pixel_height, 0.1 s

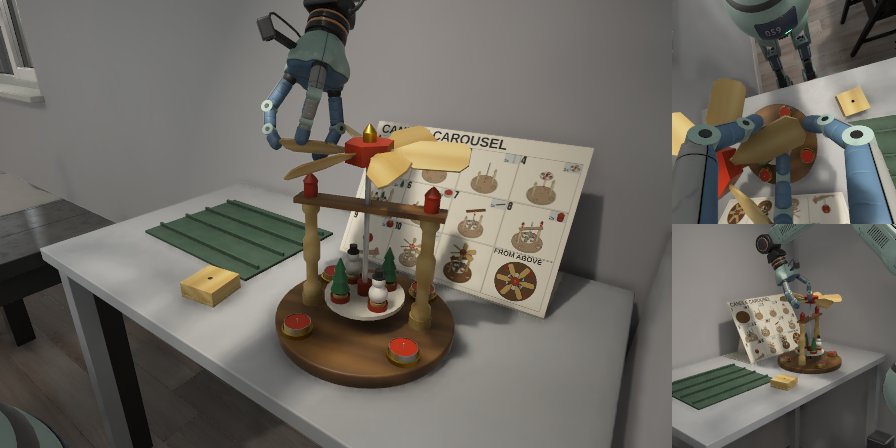R -49 128 566, -22 84 -50, -21 46 86, 51, tips 0 -35 146, 27 16 146, -31 16 146. Base. Camera 399, 0 40 92, 100 -1 0

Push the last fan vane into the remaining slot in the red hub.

R298141271500500500504t500499500i503502500m498501500
